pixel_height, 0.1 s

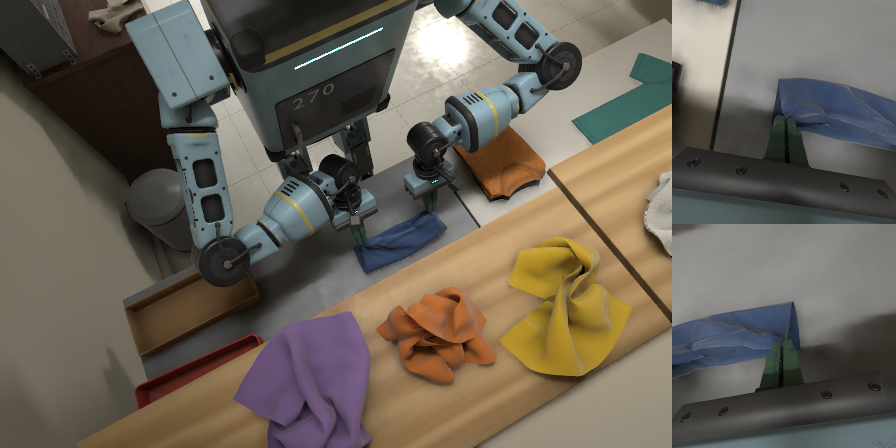R 6 981 354, 22 88 -42, -88 0 -47, 2. L 187 984 443, 15 94 -30, -89 0 -46, 2. Base. Camera 1045, -5 93 37, 100 6 0

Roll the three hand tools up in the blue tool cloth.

R359237063500500500501 L429203060499500499501 B500500500
